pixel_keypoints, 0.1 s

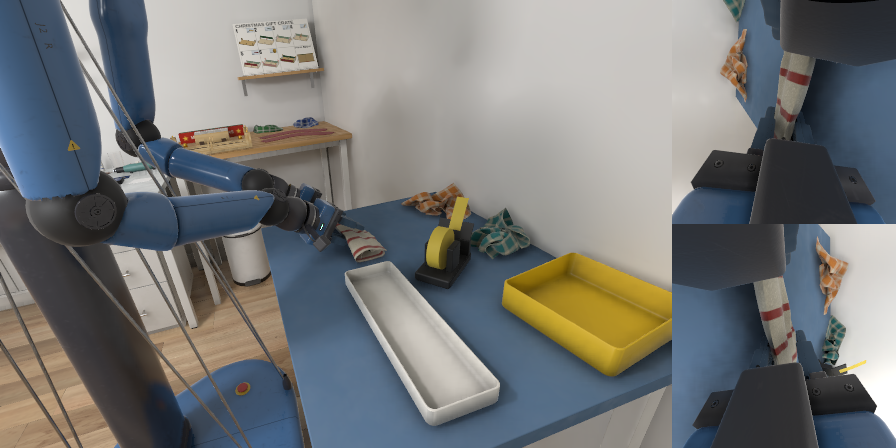R 41 24 806, 77 26 58, 44 -88 -19, 34. L 4 -14 899, 87 36 35, -44 88 19, 26. Base. Camera 397, -10 -90 -42

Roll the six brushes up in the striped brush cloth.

R476492499511528500523494498 L461463499497503500506474498 B500500500
